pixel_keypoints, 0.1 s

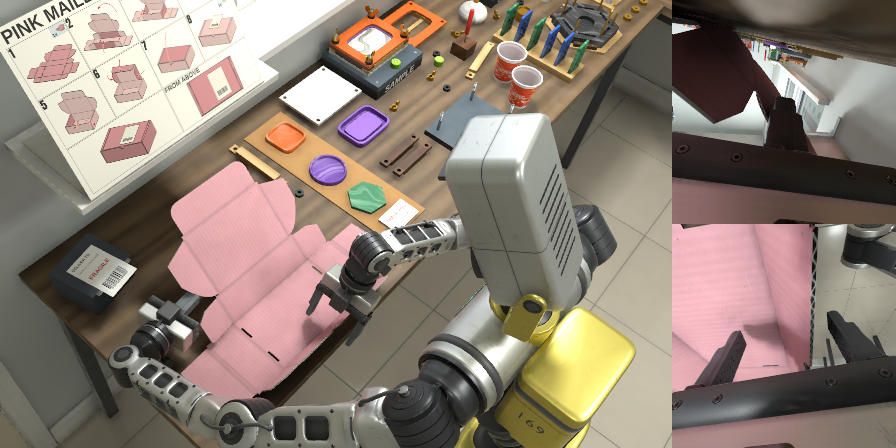R -10 202 1436, -37 72 59, 79 58 -22, 91. L -273 132 1417, 49 -60 63, -86 -46 23, 0. Base. Camera 1303, 8 -59 -80

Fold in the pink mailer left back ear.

R536590507486623490513662506 L324659500359595500367602500 B500500500
